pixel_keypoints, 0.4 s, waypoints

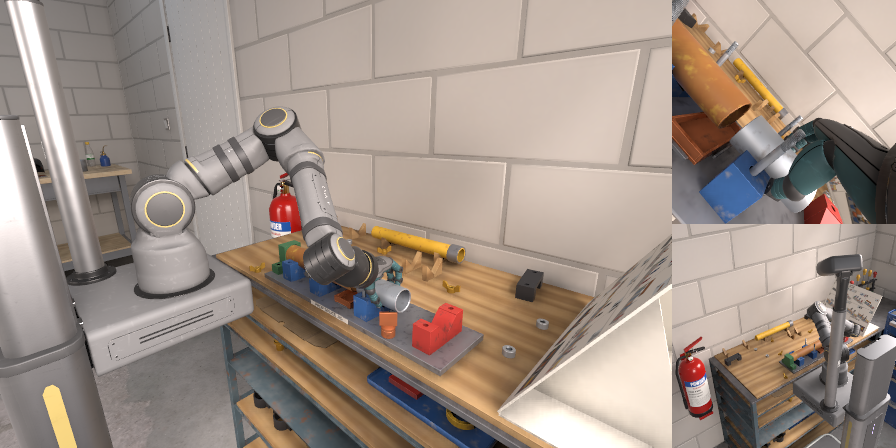R 100 137 716, 30 79 54, 60 -59 54, 42, tips 12 11 105, 17 66 105, 3 65 105. Base. Camera 411, -4 -96 -28

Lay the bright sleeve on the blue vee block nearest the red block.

R534534501539620498557584504t500495500i500505500m500503500 B500500500
